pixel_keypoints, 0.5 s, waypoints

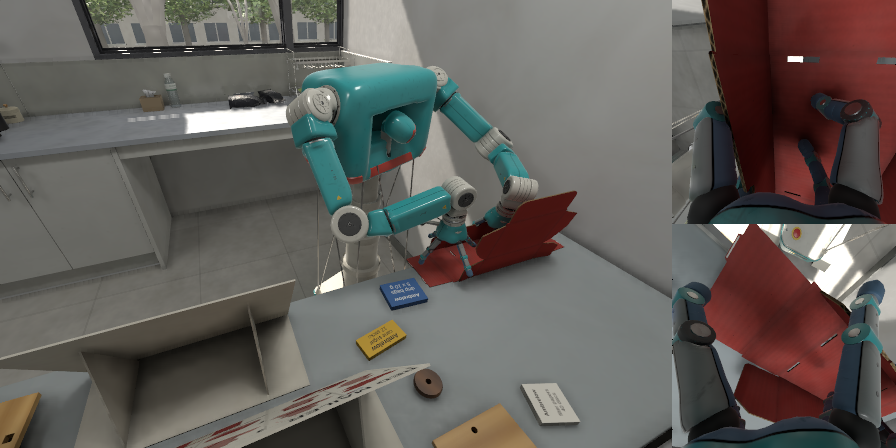R 331 92 901, 9 80 59, 94 -26 21, 126, tips 0 -88 113, 90 0 114, 0 90 114, -97 0 108. L 505 44 1012, -5 66 75, 91 35 -24, 74, tips 0 46 122, 44 0 123, 0 -42 124, -33 0 122. Base. Camera 630, 0 -82 -57

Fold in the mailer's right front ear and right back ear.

R616495498589554499631533499t500508506i514500486m500515486r492500492 L664485510662530511631512510t500496501i502500501m500496500r495500501 B500500500
